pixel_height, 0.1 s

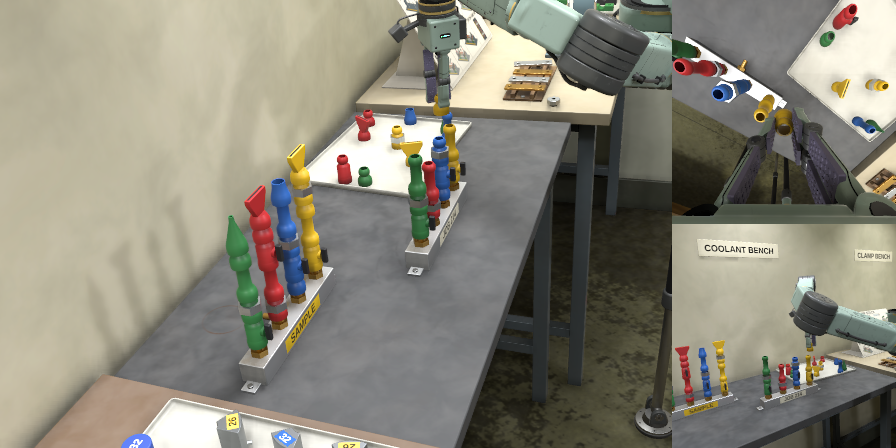R 128 528 1326, -1 100 1, -18 -1 98, 20. Base. Camera 717, -6 50 86, 99 12 0

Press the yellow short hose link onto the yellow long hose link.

R446099188499500499480 B500500500
